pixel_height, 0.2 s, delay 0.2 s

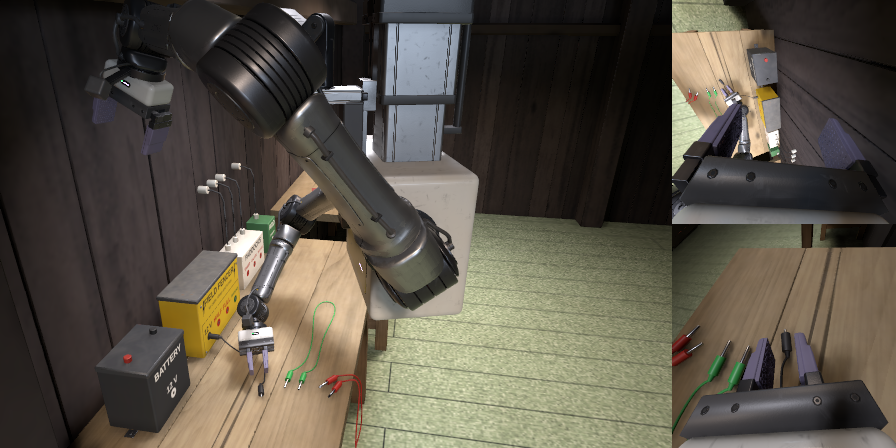R -204 831 987, 19 48 -85, -98 0 -22, 28. L -345 152 765, -40 91 13, -84 -42 34, 94. Base. Camera 887, 0 39 92, 100 0 0

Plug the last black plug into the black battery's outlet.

R259383023500499501500 L127129735
